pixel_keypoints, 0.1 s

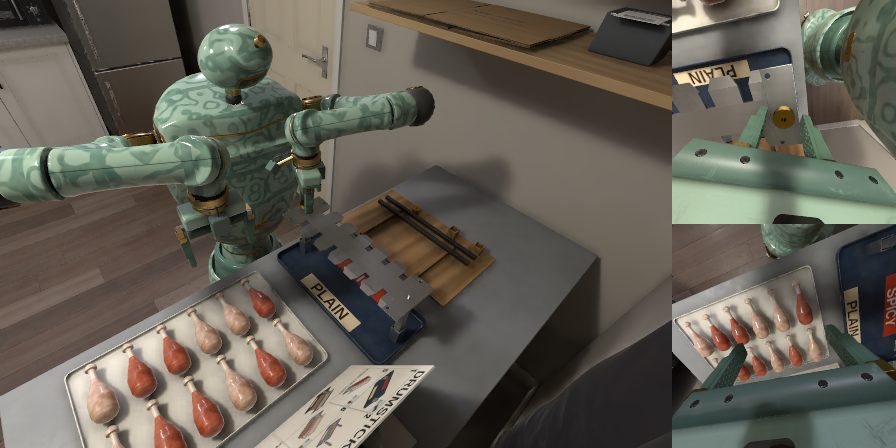R -231 50 686, -6 73 68, 82 -35 45, 110. L -78 -56 883, -6 73 68, -31 -66 68, 45. Base. Camera 754, 6 -73 -68

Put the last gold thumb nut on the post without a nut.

R375467500 L469403493466451493473474493 B500500500
